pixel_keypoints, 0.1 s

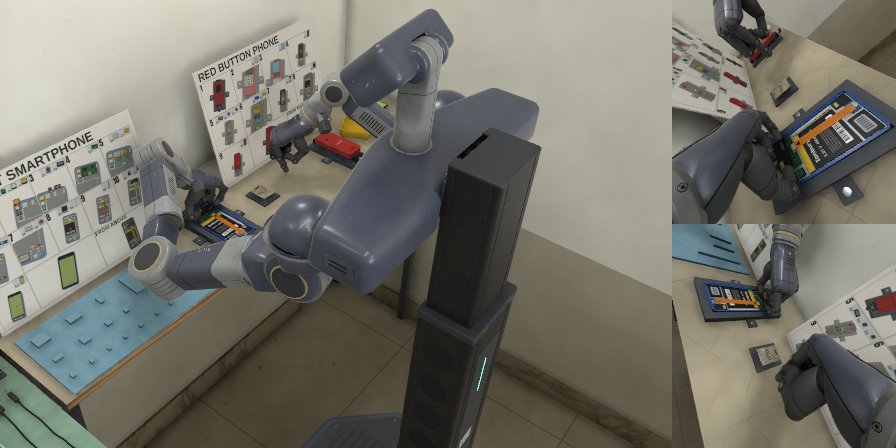R -120 -137 1716, -3 77 64, -100 0 -5, 0, tips 21 44 80, 17 48 125, 6 44 74, -10 40 66, -22 39 60. L -303 -29 1667, -5 75 66, -65 47 -60, 26, tips 16 -19 107, 16 -75 108, 6 -44 64, -10 -43 57, -22 -41 52. Base. Camera 1078, 4 -77 -64

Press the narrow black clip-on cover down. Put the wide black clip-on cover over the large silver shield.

R449351500t500500500i500501500m500500500r500500500l500500500 L368420501366486503376477498t500496499i500505499m500500501r500500500l500500500 B500500500
